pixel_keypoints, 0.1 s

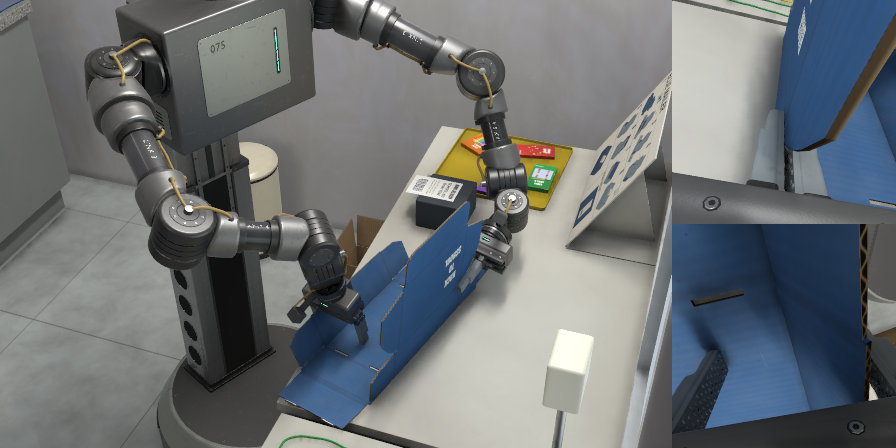R 13 207 1802, 20 66 72, -81 -31 50, 91. L 247 121 1809, -58 71 -40, -80 -40 46, 3. Base. Camera 1252, -4 -80 -59

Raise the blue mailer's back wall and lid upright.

R494606502529676502482642503 L653526499618587498626593499 B500500500
